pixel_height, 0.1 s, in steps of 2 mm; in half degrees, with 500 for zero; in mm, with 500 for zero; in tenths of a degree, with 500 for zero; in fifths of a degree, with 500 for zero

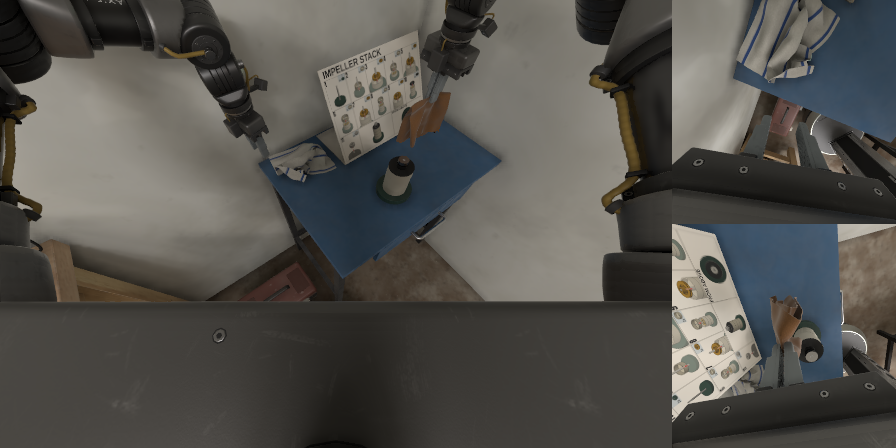R 250 364 572, -1 100 2, 59 2 -81, 4. L -212 458 483, 7 100 5, 72 -1 -70, 36. Base. Head 0 62. Camera 1440, 0 88 47, 100 0 0

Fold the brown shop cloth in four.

R438100523503500501501 L259147491 B500500500
